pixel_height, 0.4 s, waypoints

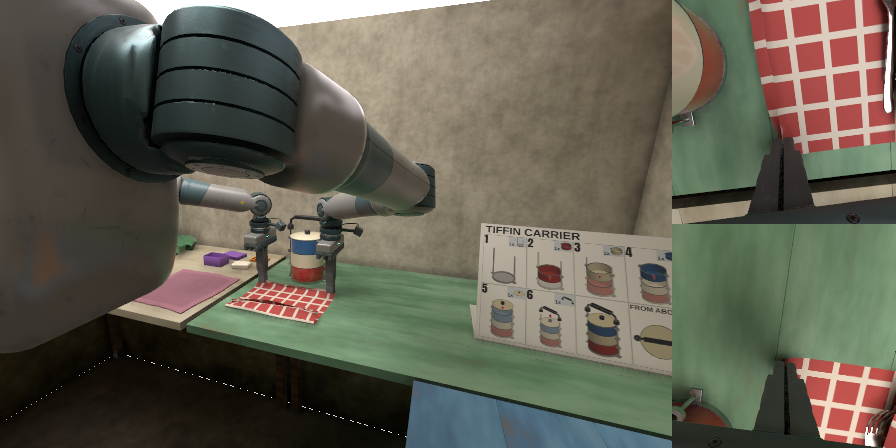R -11 411 903, 1 100 2, -31 2 -95, 2. L -244 411 980, 1 100 2, -31 2 -95, 2. Base. Camera 437, 0 22 98, 100 -2 0

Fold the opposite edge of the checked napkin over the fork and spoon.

R323272103519500494498 L250262103520500494499 B500500500
